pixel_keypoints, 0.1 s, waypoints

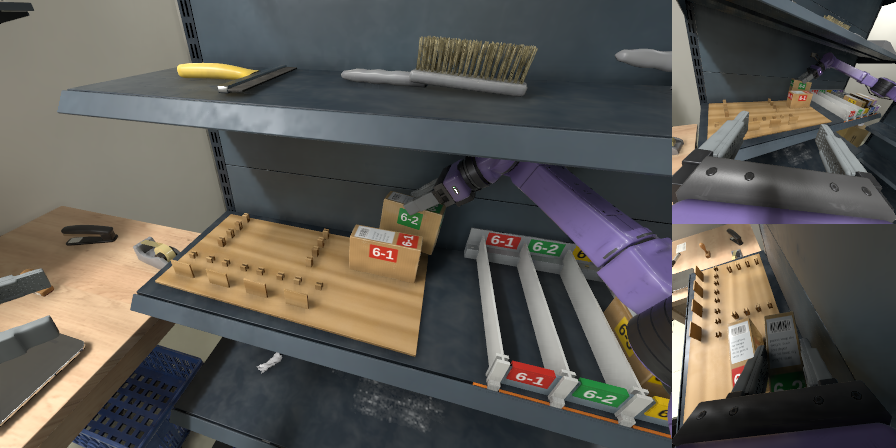R 174 -49 673, -65 36 67, 46 -52 72, 45. L -366 98 376, 74 -30 60, 67 42 -61, 94. Base. Head 0 34. Camera 1396, 0 -82 -57

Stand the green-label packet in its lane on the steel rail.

R680453361609470419625454399 L096700498 B500500501 E497499
